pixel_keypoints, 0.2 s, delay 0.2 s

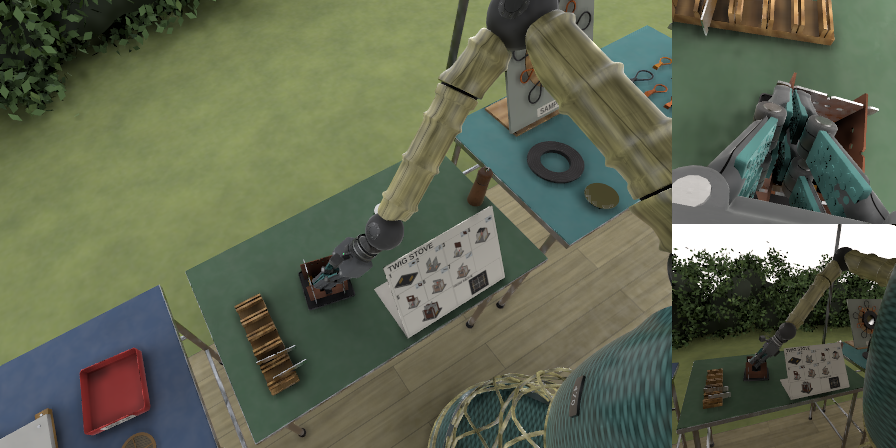R -29 148 1026, -60 57 56, -28 -80 52, 1. Base. Camera 1042, -7 -53 -85

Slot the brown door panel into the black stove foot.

R517548501490595496486574506
